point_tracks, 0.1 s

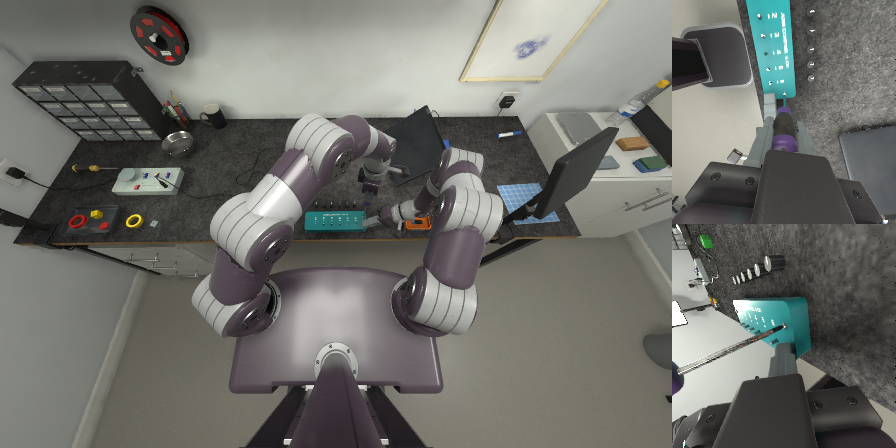R 119 0 900, -81 27 53, 59 34 73, 0. L 116 -101 777, 1 44 90, 28 -87 42, 30. Base. Head 0 64. Camera 856, 0 -44 -90
0: (392.9, 214.4, 0.836)
1: (363.4, 222.1, 0.892)
2: (365.9, 223.8, 0.907)
10: (373.4, 171.8, 0.669)
11: (369.8, 188.2, 0.788)
12: (366.7, 199.9, 0.767)
base: (0.000, 0.000, 0.000)
head: (0.000, 1.119)

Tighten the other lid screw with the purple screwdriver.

0: (392.1, 215.1, 0.841)
1: (363.1, 222.9, 0.898)
2: (365.6, 224.5, 0.913)
10: (373.1, 173.5, 0.675)
11: (368.8, 192.9, 0.787)
12: (367.1, 197.5, 0.779)
